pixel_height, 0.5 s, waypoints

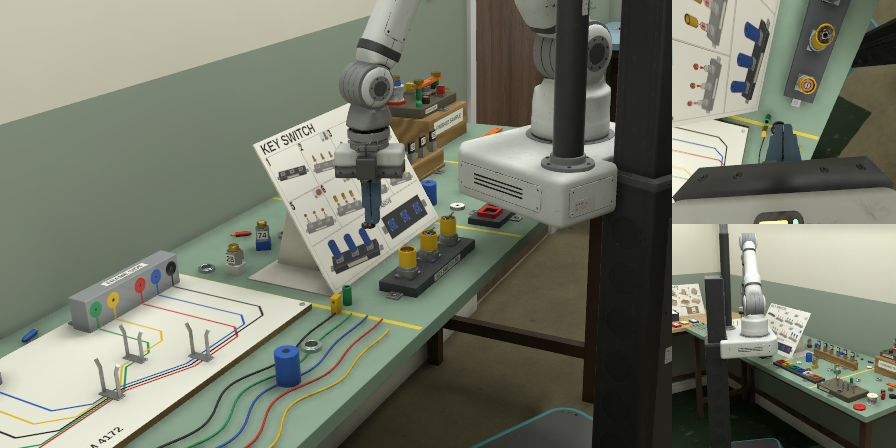R 31 529 1441, 0 100 1, 98 0 -20, 1. Base. Camera 683, -2 35 94, 100 6 0

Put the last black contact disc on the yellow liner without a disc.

R408226114500541499499 B500500500
